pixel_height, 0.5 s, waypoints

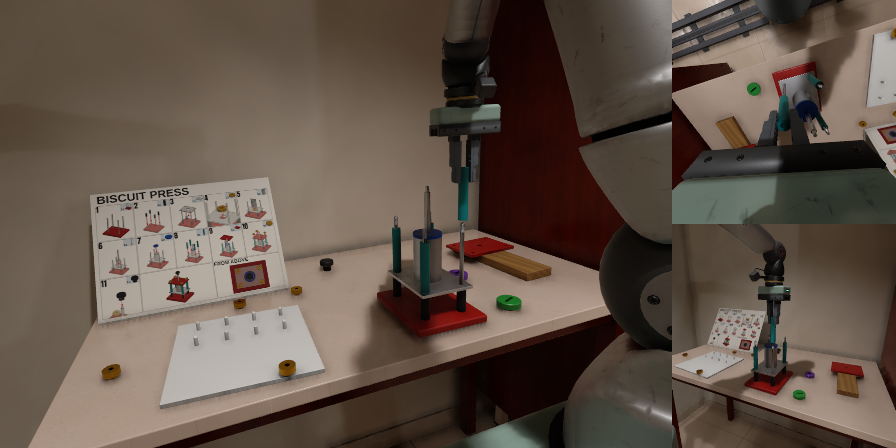R 226 102 707, 0 100 0, -99 0 -14, 16. Base. Camera 387, -1 24 97, 100 6 0

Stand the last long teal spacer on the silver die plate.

R462210219500500500484 B500500500
